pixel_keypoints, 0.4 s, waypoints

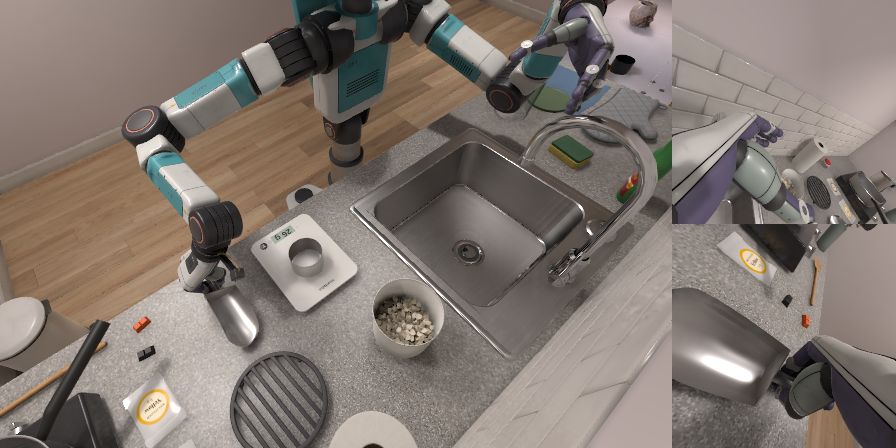R -267 136 781, 16 39 91, -88 47 -4, 0, tips 17 45 118, 26 51 120, 7 49 118, -8 30 73, -17 31 64. L 320 -225 531, -81 59 1, -53 -73 43, 93, tips 15 10 122, 21 -103 119, 4 -105 123, -13 -106 119, -28 -102 98. Camera 1637, -3 -58 -81

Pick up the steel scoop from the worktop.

R351565495384585494376591494t504528483i493483492m498489495r500498494l501499494 L772206500
